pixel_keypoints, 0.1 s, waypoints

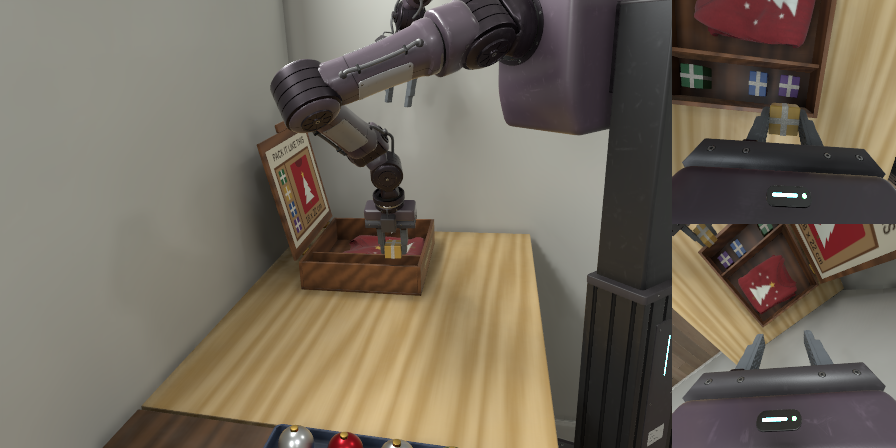R 165 -327 1434, -10 92 37, -70 -33 64, 56. L 135 56 1267, 14 81 57, 97 1 -25, 38. Base. Camera 604, -8 -94 -33

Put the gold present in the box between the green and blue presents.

R567244500 L531467524547529524525529522 B500500500
